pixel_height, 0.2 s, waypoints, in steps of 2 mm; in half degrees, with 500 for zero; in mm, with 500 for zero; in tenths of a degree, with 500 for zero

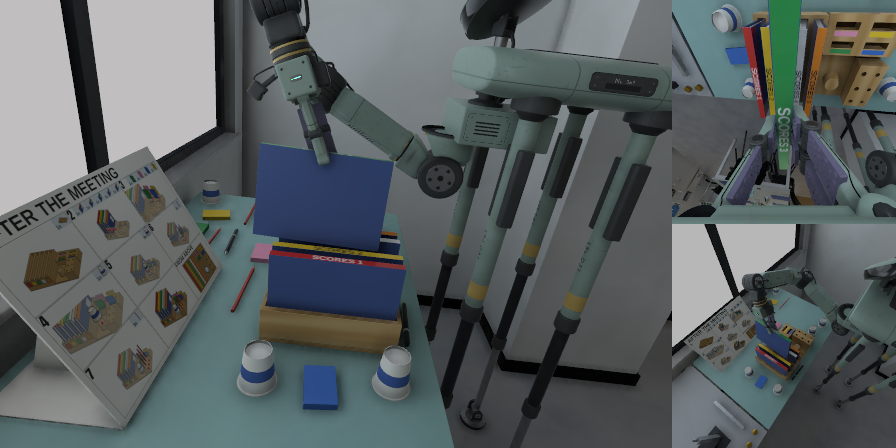R -5 166 650, 39 91 -14, 5 13 99, 16. Base. Camera 1269, 4 41 91, 99 -10 0

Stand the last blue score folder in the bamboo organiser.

R331182528509498499492 B500500500
